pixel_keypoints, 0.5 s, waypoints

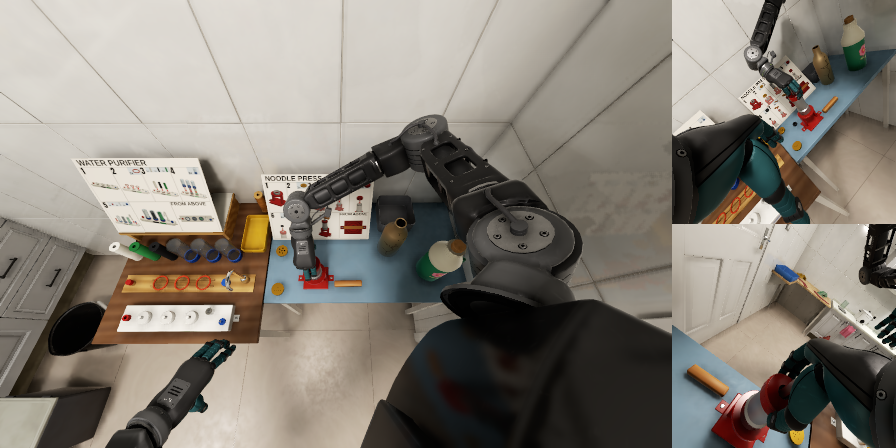R -80 132 737, 1 45 89, 6 89 -45, 51, tips 15 12 125, 24 77 126, 7 78 125, -10 41 58. L -269 343 506, -1 45 89, -28 86 -44, 96, tips 15 12 123, 21 -106 124, 4 -106 125, -13 -107 122. Base. Head -60 63. Camera 918, 0 -45 -89

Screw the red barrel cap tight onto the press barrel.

R470540503482550492469567512t503522497i499490499m500490498r499501498 L350740500367771500393683500 B500500500 E500500
